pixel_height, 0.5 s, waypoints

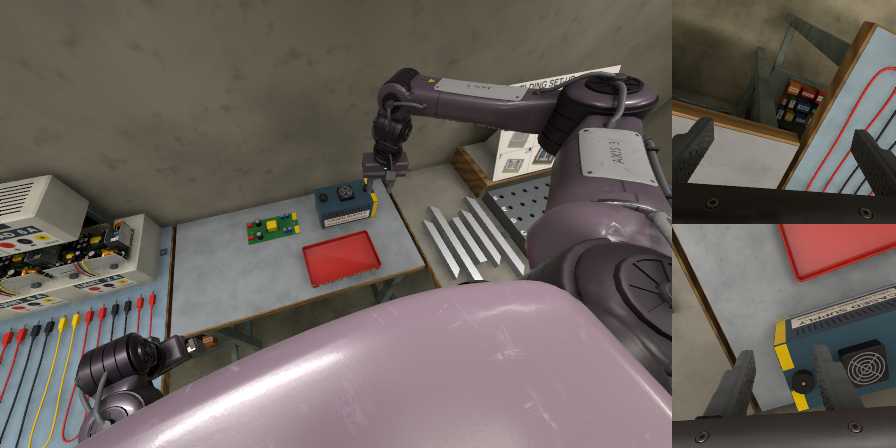R 125 553 467, 0 100 0, -100 0 -4, 46. L -359 616 23, -18 98 3, -82 -13 -55, 110. Base. Camera 747, 0 85 53, 100 0 0

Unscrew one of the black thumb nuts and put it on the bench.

R378188195500500500500 L171364131500500500500 B569574564
